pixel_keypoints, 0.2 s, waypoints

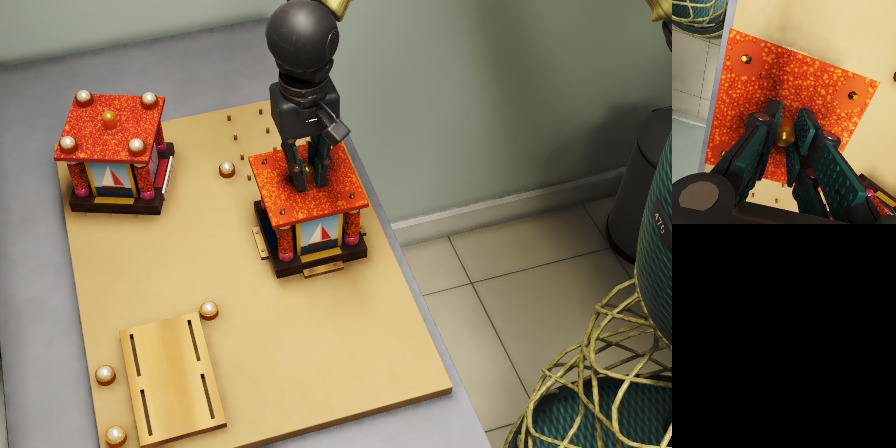R -40 -76 1269, 0 65 76, -94 25 -21, 16. Camera 1077, 0 -65 -76

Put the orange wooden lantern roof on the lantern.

R468322500491411502450425498
